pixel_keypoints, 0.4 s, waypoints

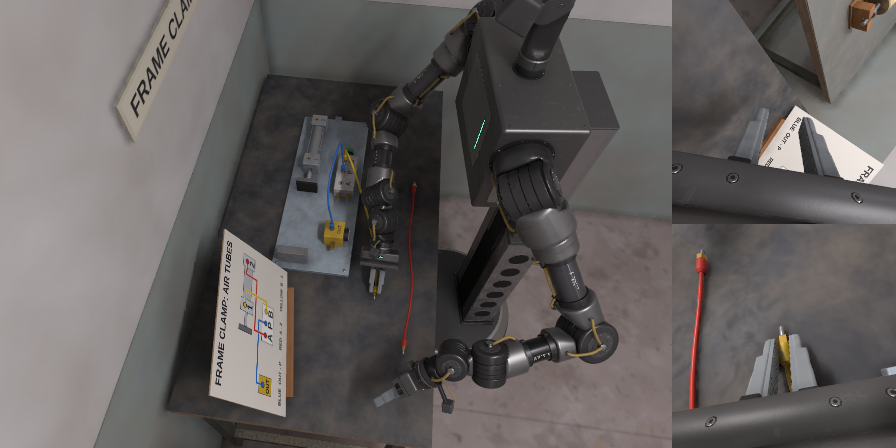R 118 192 1493, -11 96 25, -99 -13 8, 13. L 116 423 1210, -70 57 42, -56 -7 -83, 34. Base. Camera 1389, 0 -53 -85

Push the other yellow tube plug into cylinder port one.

R543479428542542428535541428 L585726500 B500500500
